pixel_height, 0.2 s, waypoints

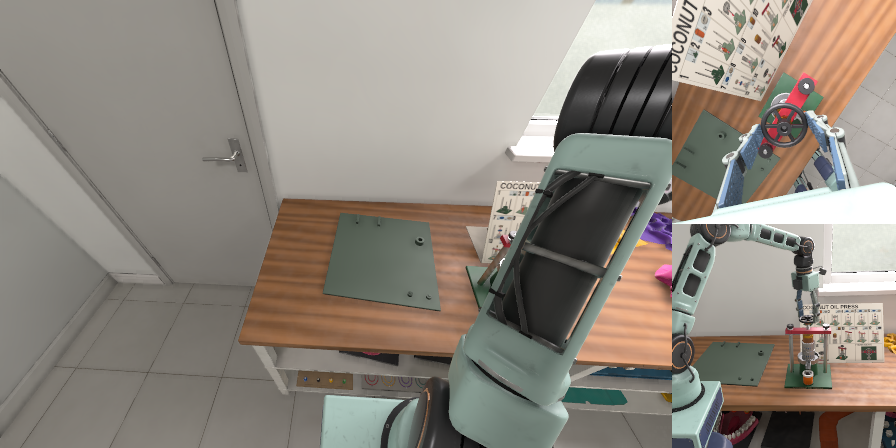R 547 448 445, 7 100 6, 65 0 -76, 76. Base. Camera 739, 0 71 71, 100 0 0

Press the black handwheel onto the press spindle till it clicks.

R550231266499499501491 B500500500
